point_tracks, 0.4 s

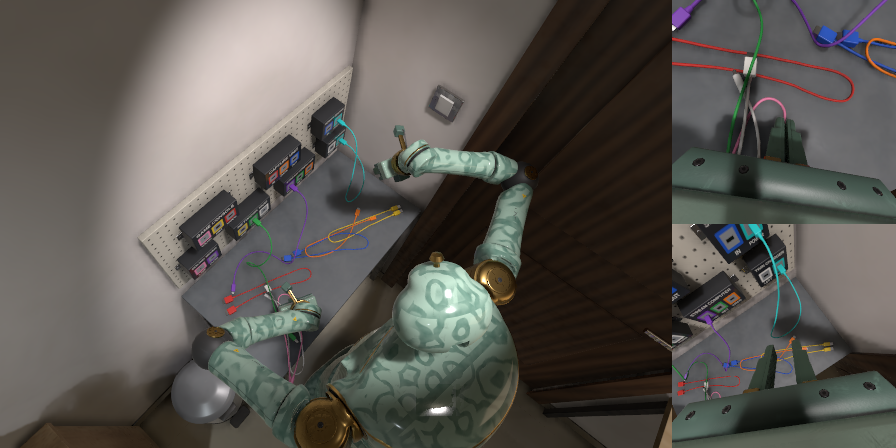R 135 -163 1169, -33 -1 94, 87 -39 30, 23. L -142 255 1306, -29 -3 96, 91 -31 27, 2. Base. Camera 2103, 11 -45 -89
0: (400.6, 162.4, 1.056)
1: (374.6, 170.3, 1.163)
2: (386.7, 165.3, 1.176)
10: (299.2, 308.8, 1.191)
11: (295.0, 299.1, 1.309)
12: (288.6, 301.5, 1.303)
base: (0.000, 0.000, 0.000)

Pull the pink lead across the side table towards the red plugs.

0: (400.5, 162.2, 1.057)
1: (374.5, 170.1, 1.163)
2: (386.6, 165.1, 1.176)
10: (303.8, 295.3, 1.192)
11: (306.1, 287.0, 1.312)
12: (300.0, 286.9, 1.310)
